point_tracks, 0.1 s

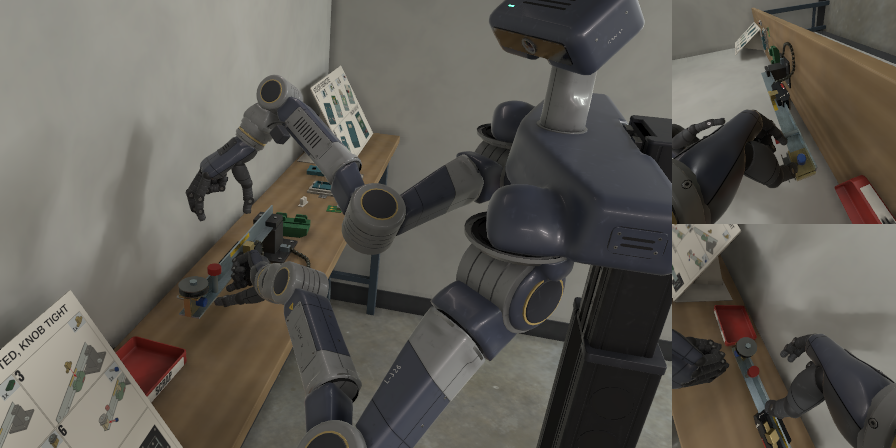R -213 -27 1119, -5 90 44, -93 12 -34, 72, tips 15 3 124, 24 90 125, 6 91 125, -10 40 66, -21 39 59. L -198 127 1079, -86 32 39, -25 41 -88, 18, tips 15 -23 124, 15 -70 125, 6 -43 74, -10 -40 66, -21 -39 60. Base. Camera 721, 5 -90 -44
0: (220.6, 148.5, 1.067)
1: (246.9, 206.1, 1.135)
2: (198.6, 211.3, 1.104)
3: (0.015, 0.003, 0.124)
4: (0.024, 0.090, 0.125)
5: (0.006, 0.091, 0.125)
6: (-0.010, 0.040, 0.066)
7: (-0.021, 0.039, 0.059)
10: (281.3, 273.7, 1.032)
11: (222.8, 297.8, 1.062)
12: (231.3, 287.0, 1.096)
13: (0.015, -0.023, 0.124)
14: (0.015, -0.070, 0.125)
15: (0.006, -0.043, 0.074)
16: (-0.010, -0.040, 0.066)
17: (-0.021, -0.039, 0.060)
base: (0.000, 0.000, 0.000)

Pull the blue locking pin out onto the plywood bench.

0: (220.5, 148.5, 1.067)
1: (246.9, 206.1, 1.135)
2: (198.5, 211.4, 1.104)
6: (-0.011, 0.040, 0.066)
7: (-0.021, 0.040, 0.059)
10: (277.8, 276.2, 1.035)
11: (219.6, 300.2, 1.065)
12: (228.1, 289.4, 1.098)
